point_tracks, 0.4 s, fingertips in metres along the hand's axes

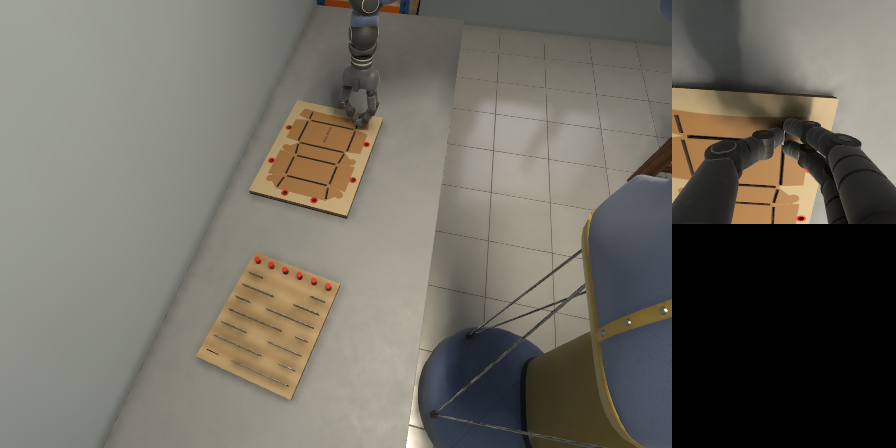R 69 -337 1186, -1 60 80, 95 26 -18, 0, tips 0 -11 177, 15 9 177, -15 9 177. Base. Camera 904, -4 -50 -86
0: (359.2, 81.7, 1.090)
1: (353.9, 115.3, 1.188)
2: (360.0, 116.6, 1.184)
3 thumb: (0.000, -0.011, 0.177)
4 index: (0.015, 0.009, 0.177)
5 middle: (-0.015, 0.009, 0.177)
base: (0.000, 0.000, 0.000)

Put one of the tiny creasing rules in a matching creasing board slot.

0: (359.1, 82.9, 1.091)
1: (354.2, 115.9, 1.190)
2: (360.3, 117.2, 1.186)
3 thumb: (0.000, -0.005, 0.174)
4 index: (0.015, 0.004, 0.175)
5 middle: (-0.015, 0.004, 0.175)
